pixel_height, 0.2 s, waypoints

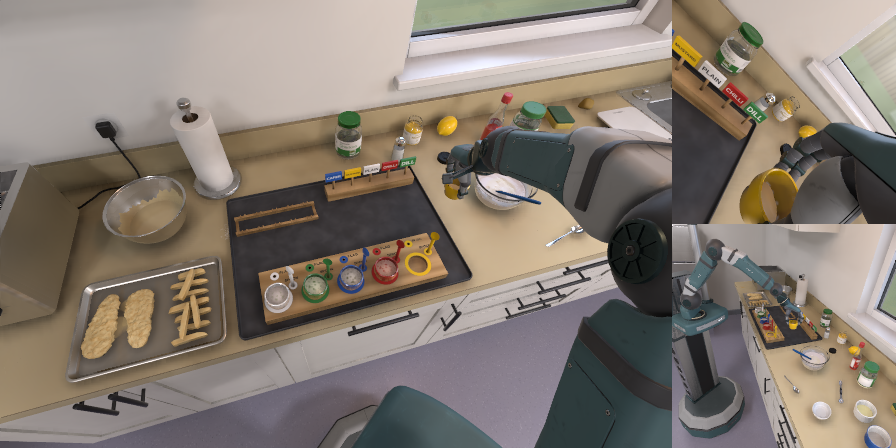R 288 562 518, 14 99 2, -5 -1 100, 49, tips 15 13 124, 24 77 125, 7 78 125. Base. Head 40 55. Camera 738, 0 82 58, 100 0 0

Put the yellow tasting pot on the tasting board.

R447199175499495500486t500511499i499494499m500495499 B500500500 E499500
